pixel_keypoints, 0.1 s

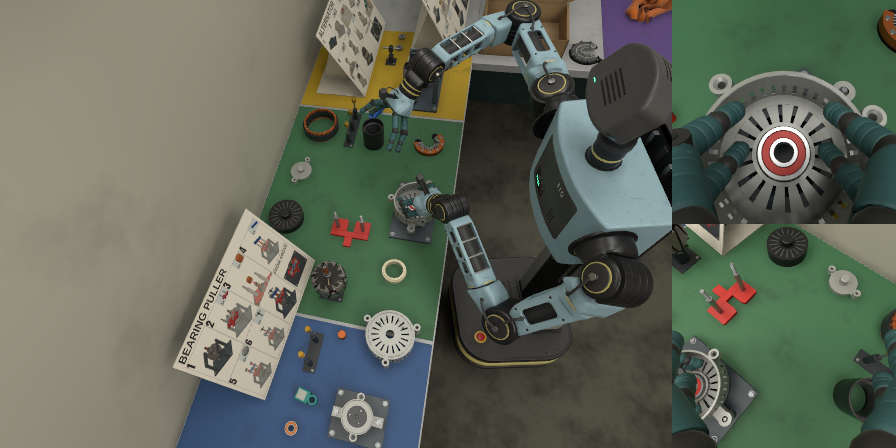R 125 -270 1223, -51 64 58, -43 -77 47, 112, tips 19 -80 123, 19 80 123, -19 80 122, -19 -80 122. L 237 -77 1290, -27 -17 95, 85 -51 15, 59, tips 19 38 131, 19 -37 131, -19 -37 131, -19 37 131. Base. Camera 1198, -12 -46 -88

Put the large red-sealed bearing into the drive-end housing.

R567310500t500500500i500500500m500500500r500500500 L596459472588441475564463474t500506500i500494500m500488499r500512499 B500500500
